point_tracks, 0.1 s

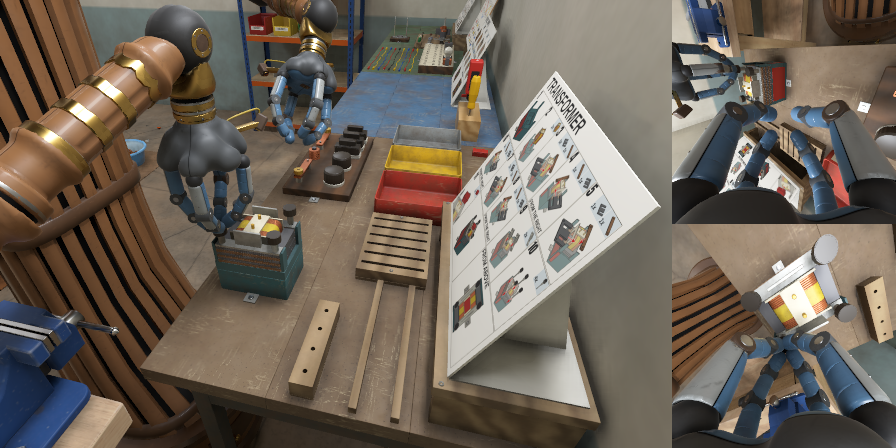R -201 -7 678, 0 82 58, -1 58 -82, 7, tips 0 -12 176, 14 -4 177, 4 14 177, -14 5 177. L -85 -196 863, -17 97 -15, -56 3 83, 35, tips 0 28 179, 27 0 179, 0 -28 179, -28 0 178. Base. Camera 542, 0 -82 -58
0: (203.1, 154.1, 0.609)
1: (218.8, 214.4, 0.689)
2: (214.8, 223.2, 0.667)
3: (0.000, -0.012, 0.176)
4: (0.014, -0.004, 0.177)
5: (0.004, 0.014, 0.177)
6: (-0.014, 0.005, 0.177)
10: (305.8, 81.4, 0.881)
11: (289.6, 135.1, 0.886)
12: (301.9, 129.5, 0.840)
13: (0.000, 0.028, 0.179)
14: (0.027, 0.000, 0.179)
15: (0.000, -0.028, 0.179)
16: (-0.028, 0.000, 0.178)
base: (0.000, 0.000, 0.000)

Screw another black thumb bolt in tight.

0: (203.3, 155.9, 0.612)
1: (218.2, 216.8, 0.689)
2: (215.3, 223.5, 0.673)
3: (0.000, -0.008, 0.174)
4: (0.003, 0.000, 0.171)
5: (0.000, 0.004, 0.171)
6: (-0.003, 0.001, 0.171)
10: (305.9, 81.4, 0.881)
11: (289.6, 135.1, 0.886)
12: (302.1, 129.5, 0.839)
13: (0.000, 0.027, 0.179)
14: (0.028, 0.000, 0.179)
16: (-0.027, 0.000, 0.179)
